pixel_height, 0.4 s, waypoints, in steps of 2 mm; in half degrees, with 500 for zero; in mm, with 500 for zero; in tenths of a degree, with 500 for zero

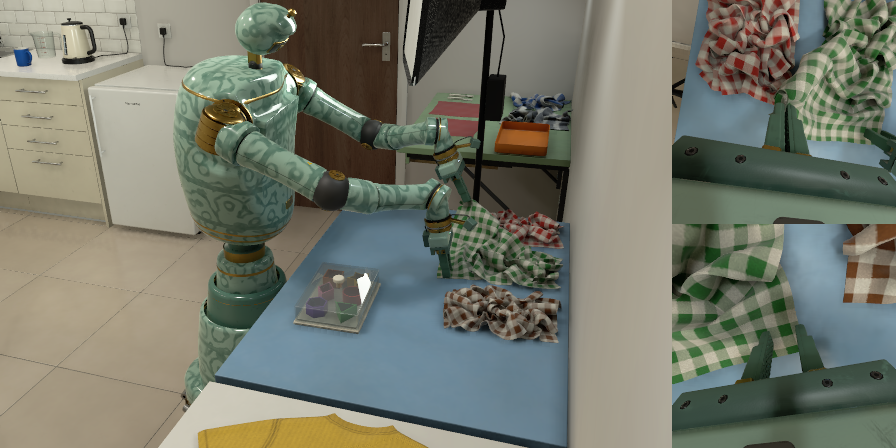R 274 842 1492, 20 98 -5, -25 0 -97, 29. L 354 728 1706, 43 89 -15, -32 0 -95, 2. Base. Camera 1638, -1 43 90, 100 2 0

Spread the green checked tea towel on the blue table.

R446269396500499500495 L465196455500500500498 B500500500
